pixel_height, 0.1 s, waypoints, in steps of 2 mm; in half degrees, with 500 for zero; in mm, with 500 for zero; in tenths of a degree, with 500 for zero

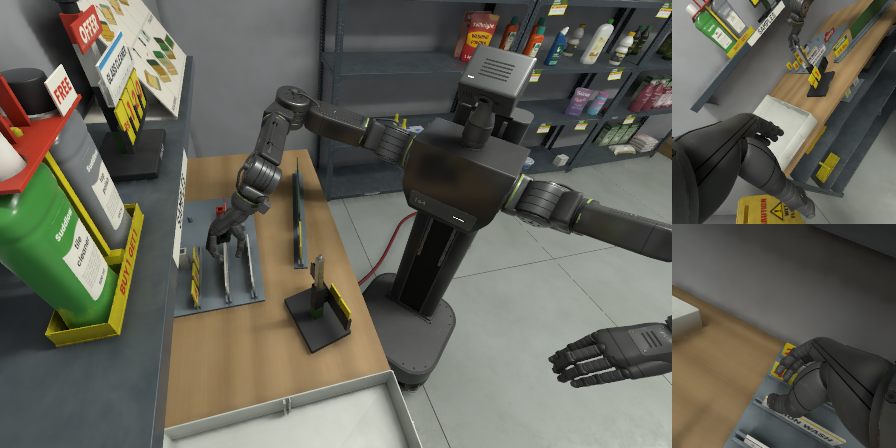R -205 595 490, 10 93 -35, -96 -1 -28, 26, tips 13 20 104, 20 59 106, 6 59 105, -8 34 55, -18 32 50. L 414 461 202, 0 100 -1, 100 0 -4, 81, tips 13 10 103, 18 -89 104, 3 -90 105, -11 -90 102, -24 -88 86. Base. Camera 1609, 5 70 72, 100 -7 0

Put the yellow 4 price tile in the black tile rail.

R197265497497500500499t500500500m500500500r500500500l500500499 L589364574 B500500500
